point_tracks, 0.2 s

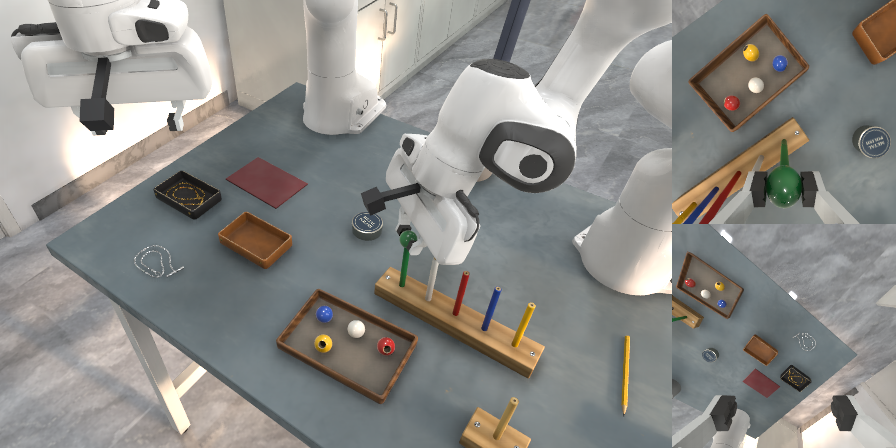R -246 -125 641, 3 73 68, -100 6 -2, 80. L 113 20 799, -32 75 58, -33 -66 67, 27. Camera 717, 0 -72 -70
0: (103.2, 24.7, 0.559)
1: (176.1, 119.1, 0.642)
2: (94.4, 123.6, 0.640)
10: (442.8, 173.1, 0.729)
11: (402.2, 225.7, 0.815)
12: (415.1, 246.5, 0.783)

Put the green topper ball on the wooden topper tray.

0: (103.2, 24.5, 0.559)
1: (176.1, 118.9, 0.642)
2: (94.4, 123.4, 0.639)
10: (443.1, 161.9, 0.705)
11: (405.2, 224.1, 0.780)
12: (411.2, 232.9, 0.767)
